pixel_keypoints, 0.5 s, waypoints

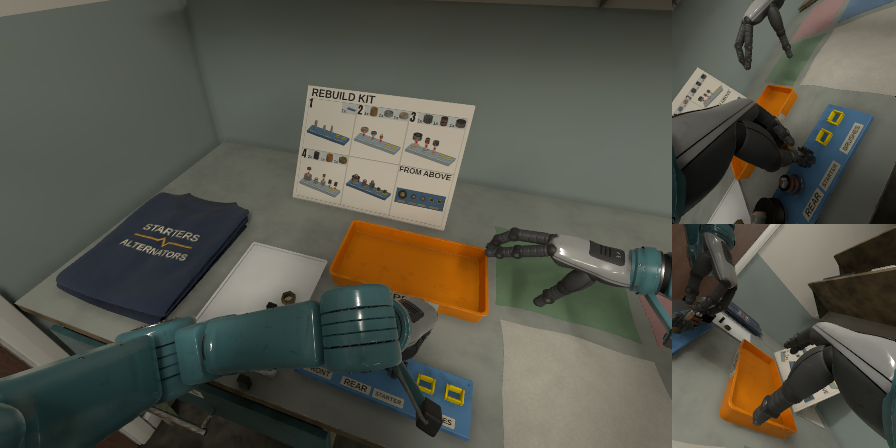R 296 84 520, -49 41 77, -69 -72 -5, 96, tips 15 -12 123, 21 106 124, 4 106 125. L 99 187 467, -1 72 69, -67 50 -54, 8, tips 16 -34 124, 21 -55 125, 4 -59 126. Base. Head 20 41. Camera 545, 0 -75 -66

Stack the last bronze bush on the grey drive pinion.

Rt500500500i500500500 L582637515562704524569689513t498491497i500502499m500508496 B500500500
